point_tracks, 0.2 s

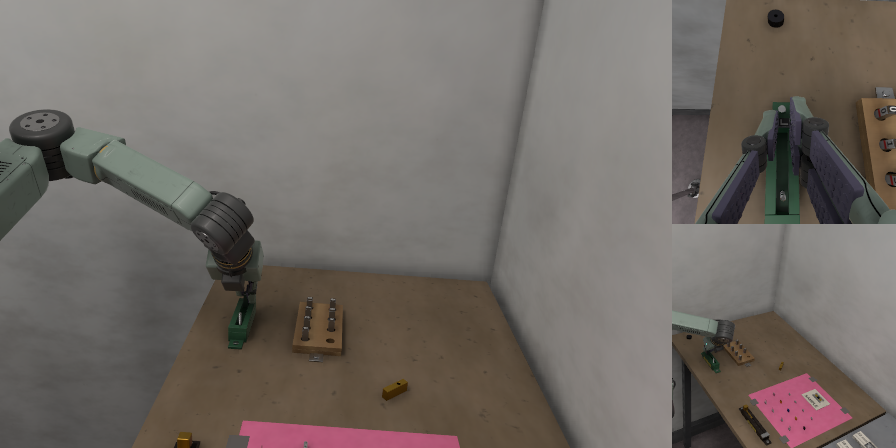R -166 119 1029, 0 49 87, 100 3 -2, 10. Base. Camera 1355, 7 -93 -36
0: (234.8, 259.4, 0.924)
1: (236.6, 287.3, 1.029)
2: (253.0, 287.8, 1.029)
base: (0.000, 0.000, 0.000)

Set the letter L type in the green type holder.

0: (234.9, 259.2, 0.925)
1: (233.1, 286.9, 1.030)
2: (256.7, 287.7, 1.030)
